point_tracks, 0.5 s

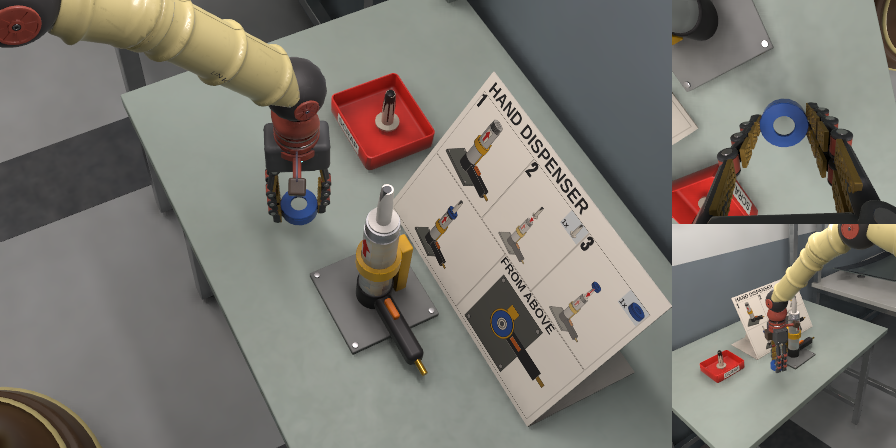R -58 -33 1426, -2 52 86, -100 5 -5, 56. Camera 2041, 2 -52 -86
0: (296.5, 157.7, 1.323)
1: (322.4, 200.7, 1.428)
2: (273.8, 203.2, 1.424)

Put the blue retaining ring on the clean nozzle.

0: (315.5, 109.1, 1.186)
1: (334.0, 151.5, 1.299)
2: (295.9, 173.9, 1.277)
